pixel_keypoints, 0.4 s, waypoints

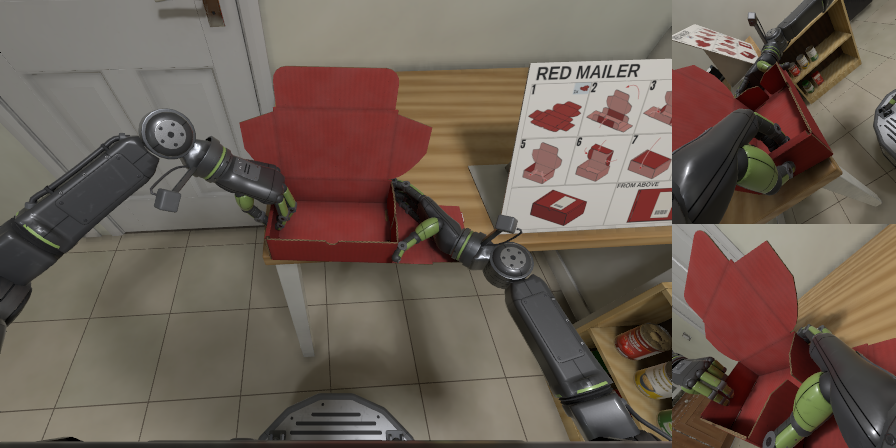R 88 -11 605, -99 7 7, -2 -83 56, 96, tips 15 -37 106, 21 129 107, 4 131 108, -13 131 104, -31 127 81. L -115 -5 596, 8 58 81, -100 4 7, 4, tips 14 -38 122, 24 -56 124, 6 -57 123, -10 -42 59, -21 -41 53. Base. Head 0 54. Camera 1332, 0 -59 -81

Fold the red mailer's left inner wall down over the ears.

R610491521549536511542461513t499502502i500495504m500499500r500500500l497501498 L409427505433495502442493499t503474488i497514495m500511495r499499499l500499498 B500500500
